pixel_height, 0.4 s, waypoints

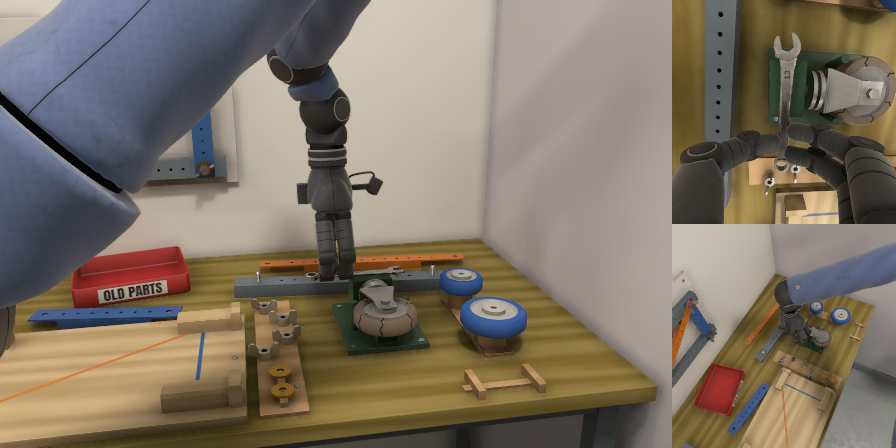R -11 364 878, 3 100 -8, 13 -8 -99, 4, tips 0 -15 158, 15 12 160, -15 12 160. Base. Camera 434, -1 30 95, 100 2 0

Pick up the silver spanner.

R332276067500500500496t500508495i500493496m500493496 B500500500
